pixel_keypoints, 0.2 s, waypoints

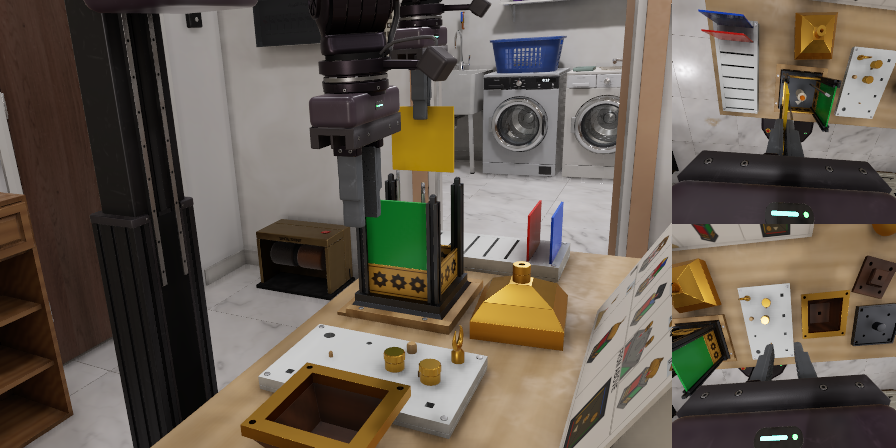R 27 -15 619, 6 95 29, -47 29 -83, 28. L 130 -172 910, 6 95 29, -47 29 -83, 3. Base. Camera 376, -6 -95 -29

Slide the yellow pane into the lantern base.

R519302499535468500515487501 L583227506583351508587348504 B500500500
